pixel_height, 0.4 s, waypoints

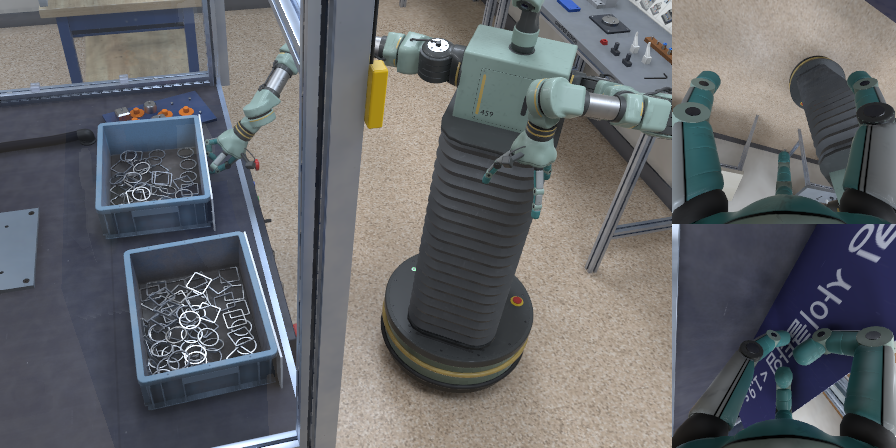R -312 1307 1612, -62 77 -16, -75 -64 -19, 10, tips 0 0 147, 17 10 108, -17 9 108. L 463 985 1188, 0 100 0, -93 0 37, 142, tips 0 82 147, 71 -41 147, -71 -41 147. Base. Camera 1363, 3 68 73, 100 -5 0

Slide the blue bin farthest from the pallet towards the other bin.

R207169058500500500501t500500500 L522187378 B500500500
